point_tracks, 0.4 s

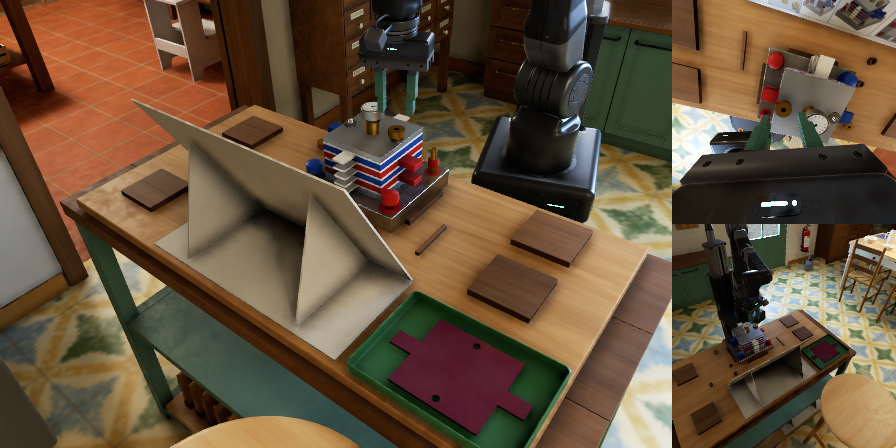R 102 -201 936, 6 78 62, -93 -17 31, 39. Base. Camera 645, -6 -78 -62
0: (395.7, 33.8, 0.862)
1: (412.3, 106.2, 0.927)
2: (378.5, 102.5, 0.946)
base: (0.000, 0.000, 0.000)

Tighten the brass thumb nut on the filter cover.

0: (395.5, 40.3, 0.867)
1: (408.7, 104.6, 0.954)
2: (381.2, 115.0, 0.931)
